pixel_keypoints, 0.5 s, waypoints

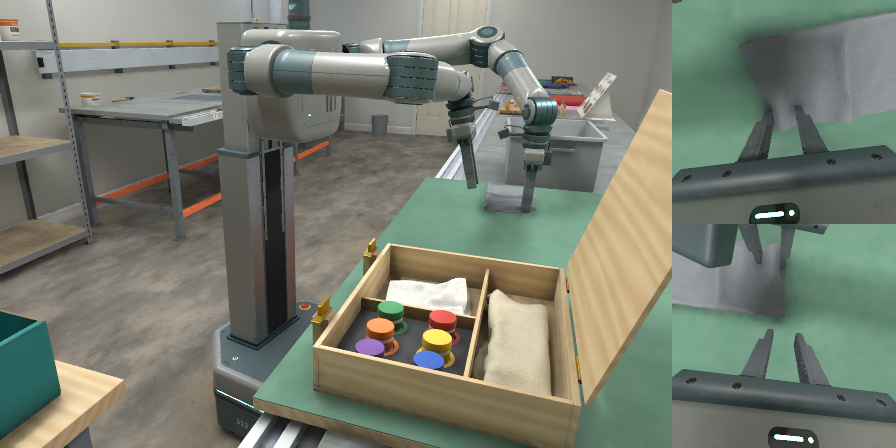R 375 -115 1385, 22 94 26, -34 33 -88, 35. L 528 -50 1400, 0 93 36, 34 -34 88, 36. Base. Camera 447, 1 -94 -35

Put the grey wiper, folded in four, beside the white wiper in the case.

R628372500635432500633440500 L694410505688469503688476509 B500500500
